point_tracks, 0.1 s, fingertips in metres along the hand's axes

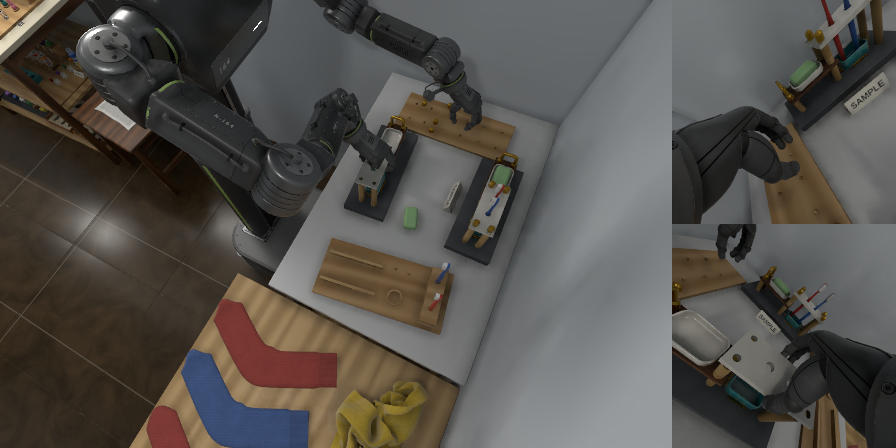R 103 -159 971, 7 42 91, 91 34 -23, 54, tips 13 8 104, 20 74 105, 5 74 105, -9 36 47, -18 35 43. L 343 -276 1027, 7 39 92, -88 -40 24, 24, tips 12 -21 104, 20 -58 105, 6 -58 106, -8 -34 56, -18 -33 50. Base. Camera 978, -8 -39 -92
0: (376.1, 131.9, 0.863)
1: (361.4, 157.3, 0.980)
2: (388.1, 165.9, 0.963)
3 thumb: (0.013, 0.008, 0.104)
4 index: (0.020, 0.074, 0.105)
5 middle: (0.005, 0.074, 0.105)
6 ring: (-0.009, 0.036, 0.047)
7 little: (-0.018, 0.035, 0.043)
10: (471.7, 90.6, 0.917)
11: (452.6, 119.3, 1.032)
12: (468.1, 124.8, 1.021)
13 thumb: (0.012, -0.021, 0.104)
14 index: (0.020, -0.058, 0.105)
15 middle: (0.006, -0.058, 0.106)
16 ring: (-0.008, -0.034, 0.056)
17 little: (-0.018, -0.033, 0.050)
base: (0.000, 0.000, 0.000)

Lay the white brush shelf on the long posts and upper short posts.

0: (375.7, 133.5, 0.869)
1: (363.8, 159.3, 0.984)
2: (385.0, 166.2, 0.971)
3 thumb: (0.014, 0.020, 0.103)
4 index: (0.019, 0.068, 0.105)
5 middle: (0.005, 0.067, 0.104)
7 little: (-0.018, 0.034, 0.044)
10: (471.8, 90.6, 0.917)
11: (452.6, 119.3, 1.032)
12: (468.2, 124.8, 1.021)
14 index: (0.020, -0.057, 0.105)
17 little: (-0.018, -0.033, 0.049)
